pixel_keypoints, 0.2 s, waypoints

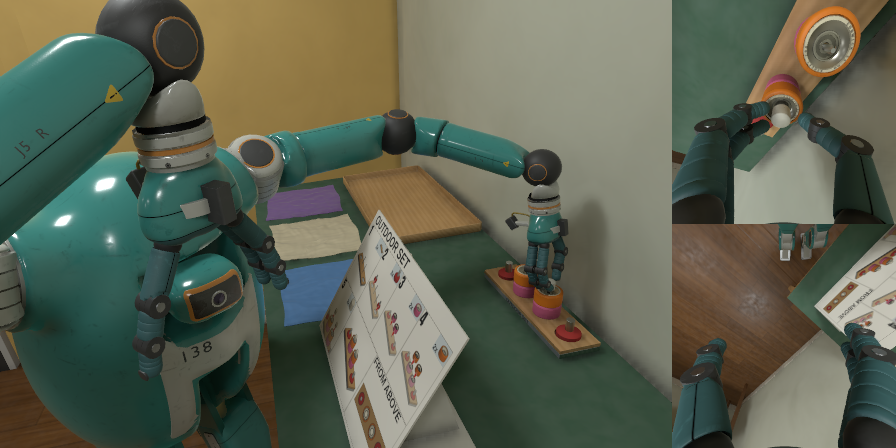R -110 81 441, 9 90 43, 57 -41 71, 126, tips 0 -75 146, 12 74 147, -12 74 147. L 440 112 978, 20 94 29, 77 -33 55, 31, tips 0 25 146, 12 -23 147, -12 -24 147. Base. Camera 667, -9 -90 -43

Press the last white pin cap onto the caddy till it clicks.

R353451500 L707498500719571502704588498t500500500i500500500m500500500 B500500500
